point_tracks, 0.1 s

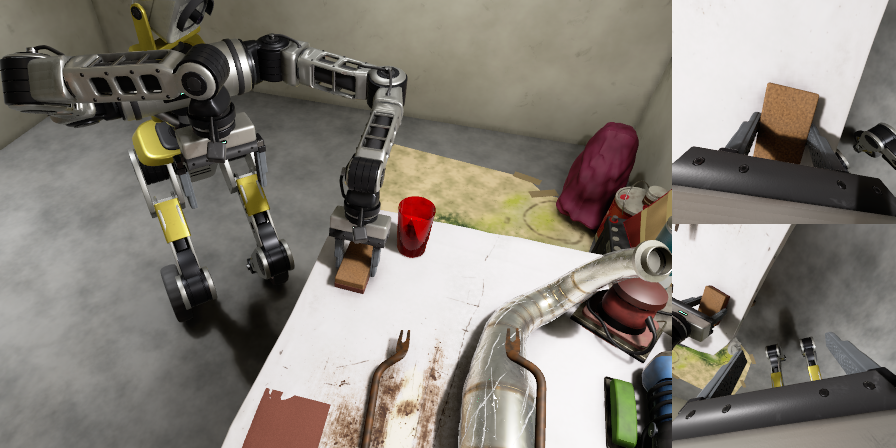R -181 -59 806, 1 72 70, -89 32 -32, 110. L 42 86 988, -5 84 54, -95 -21 23, 62. Camera 772, -1 -72 -70
0: (213.6, 126.5, 0.722)
1: (263.2, 176.6, 0.827)
2: (188.5, 199.6, 0.785)
10: (360.1, 215.2, 0.923)
11: (336.3, 260.1, 0.997)
12: (374.5, 269.2, 0.979)

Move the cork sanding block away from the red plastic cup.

0: (213.6, 126.5, 0.722)
1: (263.3, 176.6, 0.827)
2: (188.5, 199.6, 0.785)
10: (359.8, 215.1, 0.923)
11: (340.6, 261.1, 0.995)
12: (369.7, 268.1, 0.981)
